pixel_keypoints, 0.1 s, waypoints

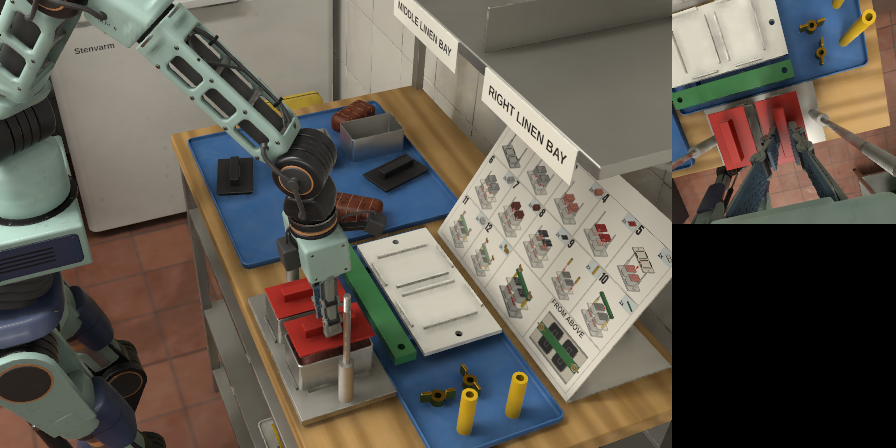R -11 135 1174, 10 74 66, 37 59 -72, 17. Base. Camera 970, 0 -77 -64

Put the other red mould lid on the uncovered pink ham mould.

R482561509488637507495660510 B500500500
